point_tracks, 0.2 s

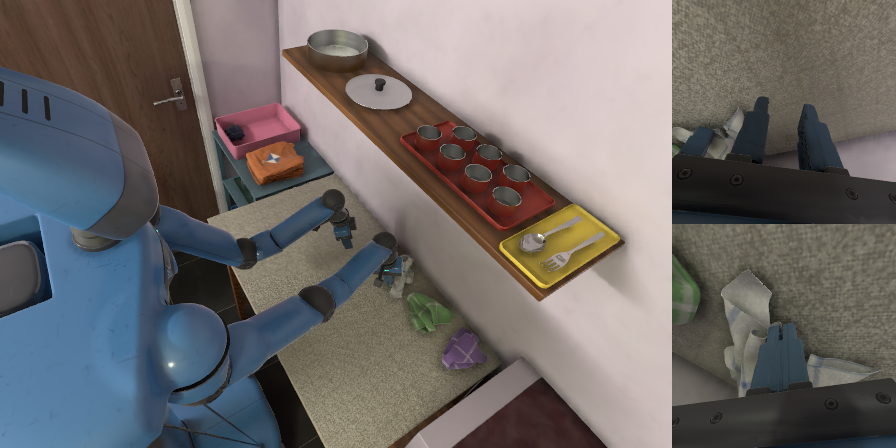R 187 197 1354, 17 61 77, -97 -5 26, 2. L 44 61 1370, 24 59 77, 0 -79 61, 31. Base. Camera 1147, 7 -66 -75
0: (386.1, 260.9, 1.261)
1: (391.6, 279.5, 1.351)
2: (385.4, 278.9, 1.356)
10: (339.7, 219.9, 1.278)
11: (347.2, 234.3, 1.386)
12: (347.5, 246.0, 1.355)
base: (0.000, 0.000, 0.000)

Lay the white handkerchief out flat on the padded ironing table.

0: (385.8, 261.8, 1.264)
1: (390.9, 280.4, 1.354)
2: (385.0, 279.9, 1.359)
10: (339.9, 219.9, 1.279)
11: (347.3, 234.3, 1.386)
12: (347.6, 246.0, 1.356)
